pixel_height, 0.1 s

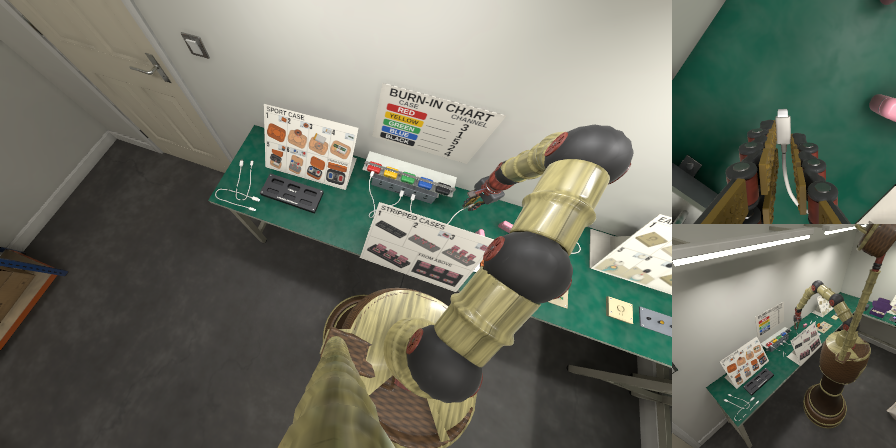R 576 996 465, 3 100 4, 35 2 -94, 11. Base. Camera 1094, 0 93 36, 100 0 0

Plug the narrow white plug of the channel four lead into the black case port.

R462205116500468499495 B500500500
